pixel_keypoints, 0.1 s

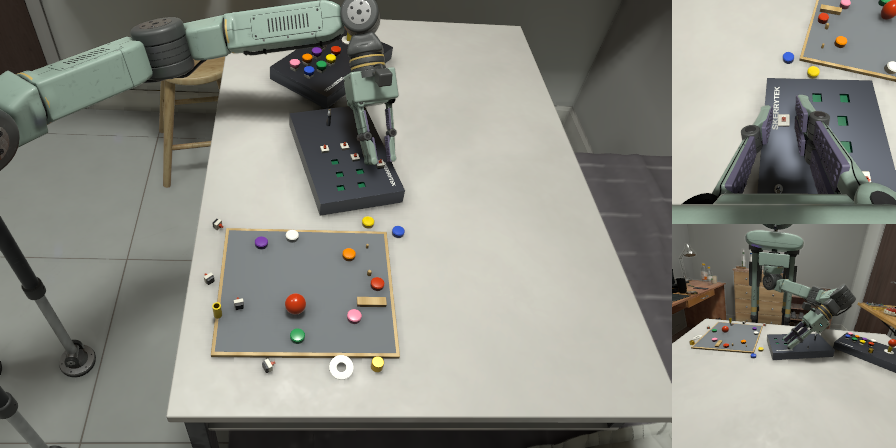R 81 -129 1073, 15 98 11, -96 17 -24, 26. Camera 789, 7 -65 -76

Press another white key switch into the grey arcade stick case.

R538294481555391499531396499
